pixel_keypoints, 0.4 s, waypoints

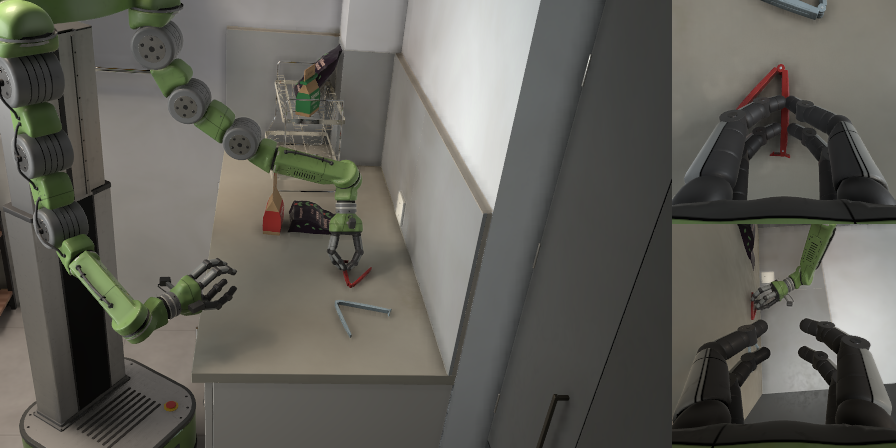R -264 130 1668, 70 -33 63, 8 -84 -53, 35, tips 18 -25 147, 18 26 147, -18 25 146, -18 -25 146. L 28 118 1955, 0 100 3, -98 0 -17, 0, tips 18 7 146, 18 -5 146, -18 -10 146, -18 12 146. Base. Camera 1086, 9 -87 -49

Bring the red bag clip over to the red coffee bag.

R369595496413586493414556489t500500500i500500500m500500500r500500500 L510477468504541470512542470t500498499i500504498m500504498r500496498 B500500500
